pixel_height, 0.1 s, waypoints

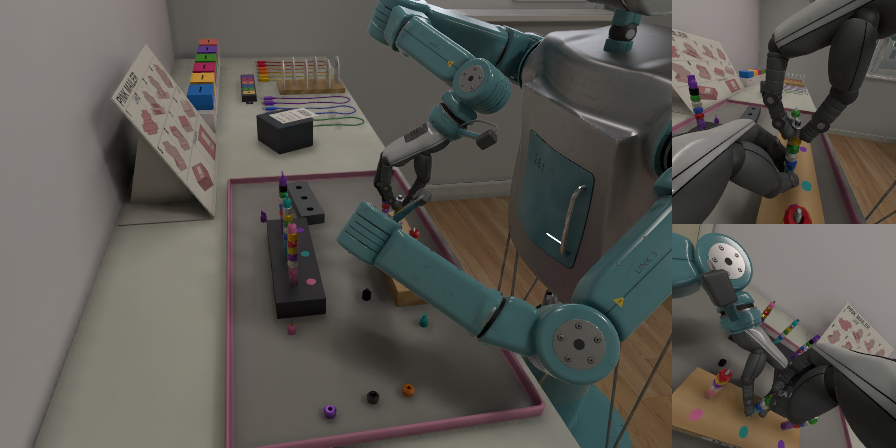R 122 411 725, 0 100 -1, -100 0 7, 6, tips 16 37 123, 23 56 124, 6 58 125. L 119 482 724, 60 67 43, 57 1 -82, 6, tips 15 -36 124, 23 -57 125, 6 -59 126. Base. Camera 547, 1 54 84, 100 -3 0

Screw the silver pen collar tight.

R400199137501572500494t499511496i500496499m500491496 L395235065499500500494t502484494i498508497m499509496 B501500500
